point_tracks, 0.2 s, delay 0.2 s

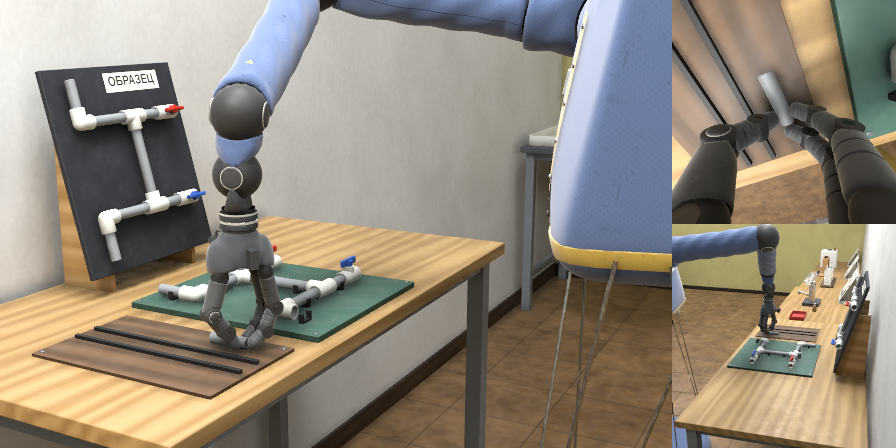R -149 181 1461, 1 98 22, 83 -13 54, 9, tips 0 -18 176, 15 16 178, -15 12 176. Base. Camera 514, -1 -98 -22
0: (239.2, 263.3, 1.435)
1: (233.7, 337.4, 1.453)
2: (249.7, 333.9, 1.469)
3: (0.000, -0.018, 0.176)
4: (0.015, 0.016, 0.178)
5: (-0.015, 0.012, 0.176)
base: (0.000, 0.000, 0.000)

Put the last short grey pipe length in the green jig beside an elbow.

0: (239.2, 257.9, 1.433)
1: (236.3, 331.7, 1.454)
2: (247.4, 329.2, 1.465)
3: (0.000, -0.008, 0.173)
4: (0.015, 0.007, 0.175)
5: (-0.015, 0.009, 0.175)
